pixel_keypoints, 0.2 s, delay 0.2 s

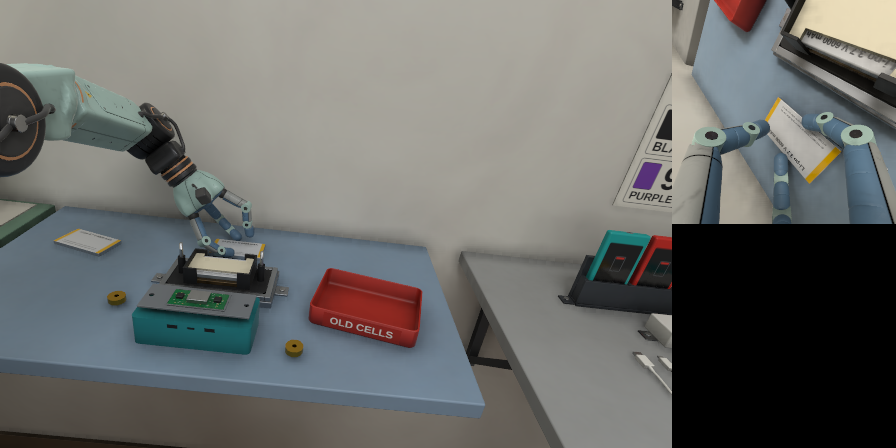R -192 29 801, 55 75 35, -83 50 25, 47, tips 0 -27 144, 31 13 146, -31 13 146. Camera 1275, 12 -89 -44

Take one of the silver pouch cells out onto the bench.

R360447498418502495384534501t500486502i505508500m495508500
